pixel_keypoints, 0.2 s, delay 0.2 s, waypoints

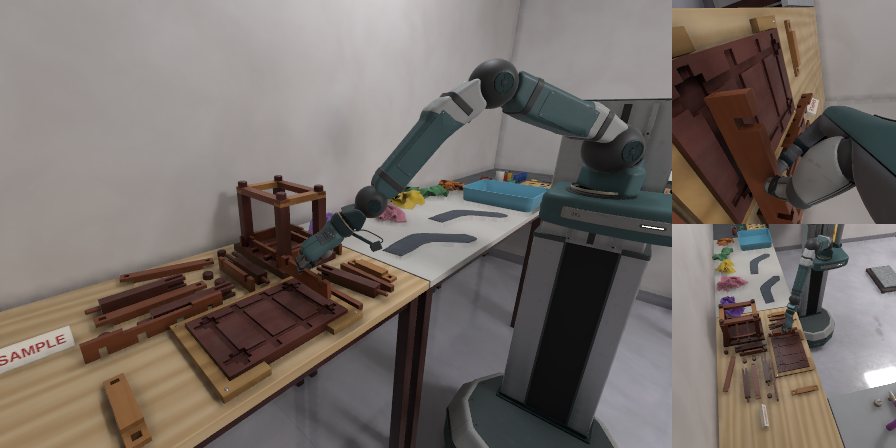R -79 111 815, -41 62 67, -74 20 -64, 0, tips 15 36 124, 16 58 125, 6 44 63. Base. Camera 1267, 0 -94 -33

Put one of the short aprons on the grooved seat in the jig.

R490536476473576477467579476t501512496i502487496m500500500 B500500500
